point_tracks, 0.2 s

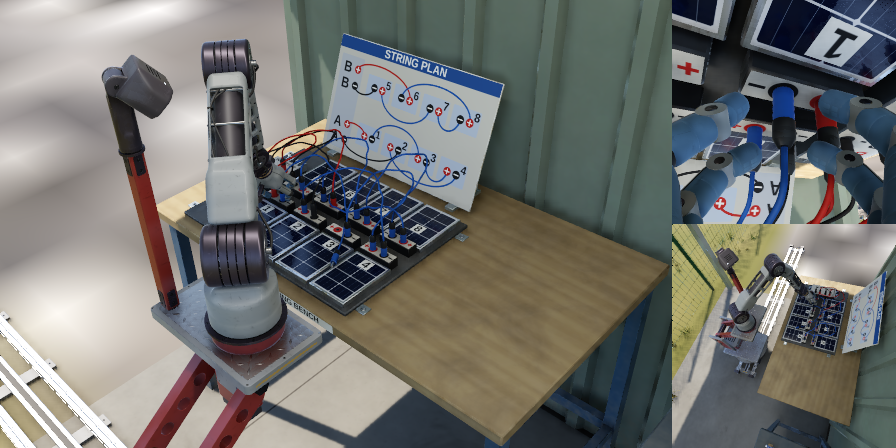R -166 -99 2184, 24 34 91, -94 -15 30, 43, tips 18 -29 147, 18 30 147, -18 23 144, -18 -24 144. Camera 1267, -6 -81 -58
0: (265.3, 173.1, 2.074)
1: (288.4, 190.9, 2.174)
2: (268.6, 187.9, 2.193)
3: (0.018, -0.029, 0.147)
4: (0.018, 0.030, 0.147)
5: (-0.018, 0.023, 0.144)
6: (-0.018, -0.024, 0.144)

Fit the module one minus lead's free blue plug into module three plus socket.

0: (265.3, 173.1, 2.074)
1: (288.4, 190.9, 2.174)
2: (268.7, 187.9, 2.193)
5: (-0.018, 0.023, 0.147)
6: (-0.018, -0.023, 0.146)
